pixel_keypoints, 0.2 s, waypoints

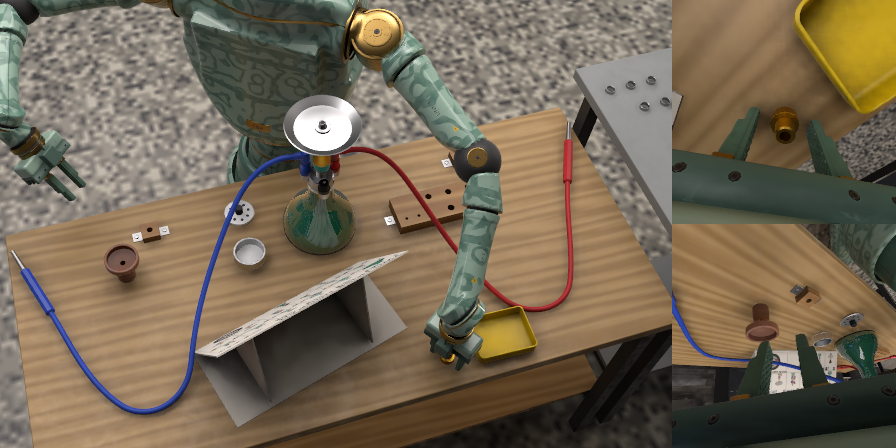R -555 -74 1871, 53 65 54, 42 -76 50, 27. L 235 278 1862, -2 54 84, 78 54 -32, 54. Base. Camera 1719, 3 -55 -84

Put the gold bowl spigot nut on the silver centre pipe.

R199388500 L617658500623709501596681500 B500500500
